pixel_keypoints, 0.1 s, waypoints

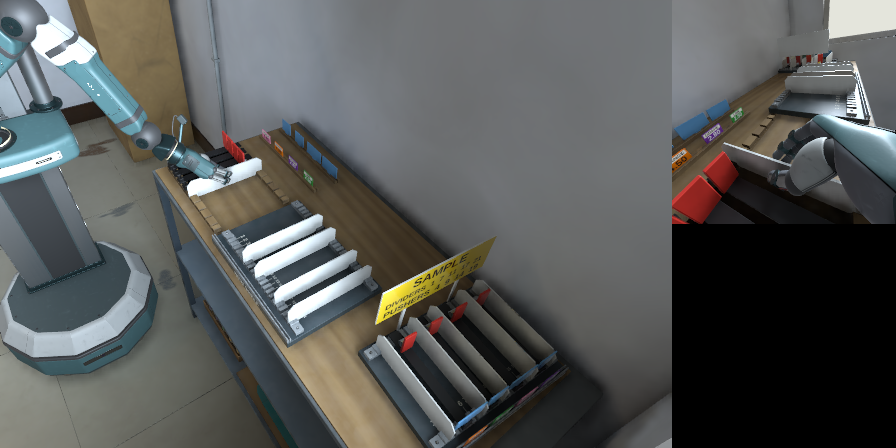R -333 -154 1353, 44 11 89, 66 63 -41, 14, tips 15 32 124, 24 61 126, 6 62 125. Base. Camera 948, 7 -70 -72

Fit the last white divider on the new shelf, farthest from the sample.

R359408500386419498390425501t500505500i500494500m500495500 B500500500
